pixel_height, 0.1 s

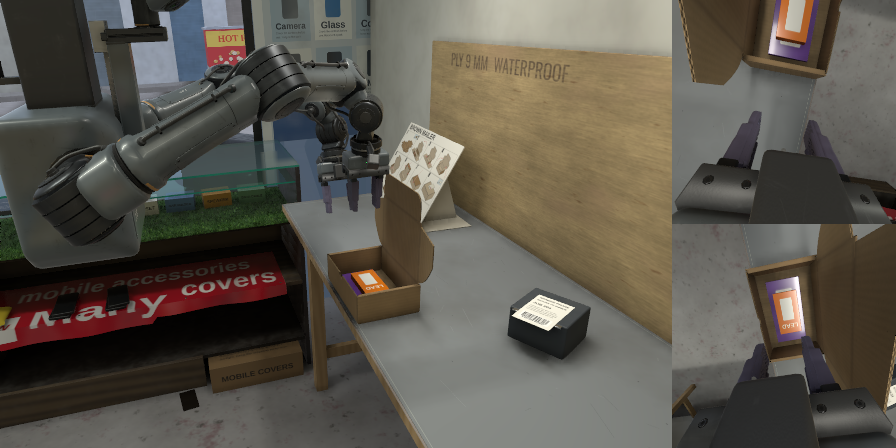R 54 396 1103, -2 100 9, 95 -1 30, 44. L -2 476 1299, 9 95 -30, -96 0 -29, 56. Base. Camera 637, -1 37 93, 100 3 0

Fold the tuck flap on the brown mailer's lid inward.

R366181290504500500500 L350197189478500495500 B500500500
